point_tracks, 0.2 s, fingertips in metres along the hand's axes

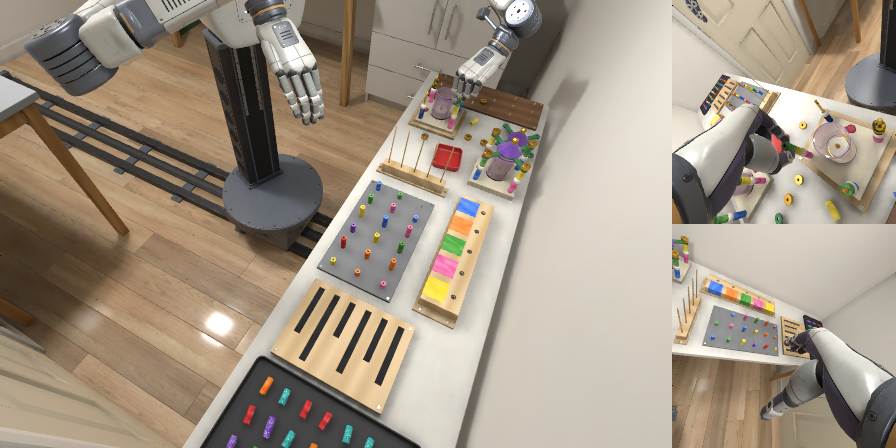R -69 -242 696, -4 58 81, 61 66 -44, 96, tips 15 -12 123, 21 106 124, 4 106 125, -13 107 122, -28 104 102. L 343 -347 996, -4 59 81, 85 -41 34, 3, tips 15 -35 124, 16 -60 125, 6 -45 63, -10 -43 56, -22 -42 51. Base. Camera 1517, 4 -58 -81
0: (295.6, 34.8, 0.598)
1: (282.6, 82.7, 0.722)
2: (316.5, 113.2, 0.670)
3 thumb: (0.015, -0.012, 0.123)
4 index: (0.021, 0.106, 0.124)
5 middle: (0.004, 0.106, 0.125)
6 ring: (-0.013, 0.107, 0.122)
7 little: (-0.028, 0.104, 0.102)
10: (475.1, 55.1, 0.899)
11: (462.8, 95.8, 1.000)
12: (456.7, 98.2, 0.992)
13 thumb: (0.015, -0.035, 0.124)
14 index: (0.016, -0.060, 0.125)
15 middle: (0.006, -0.045, 0.063)
16 ring: (-0.010, -0.043, 0.056)
17 little: (-0.022, -0.042, 0.051)
base: (0.000, 0.000, 0.000)

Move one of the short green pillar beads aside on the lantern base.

0: (295.7, 35.0, 0.599)
1: (282.6, 82.8, 0.722)
2: (316.6, 113.3, 0.671)
10: (475.1, 55.2, 0.899)
11: (463.4, 95.6, 1.001)
12: (456.1, 98.5, 0.992)
13 thumb: (0.015, -0.031, 0.124)
14 index: (0.015, -0.064, 0.125)
17 little: (-0.021, -0.042, 0.051)
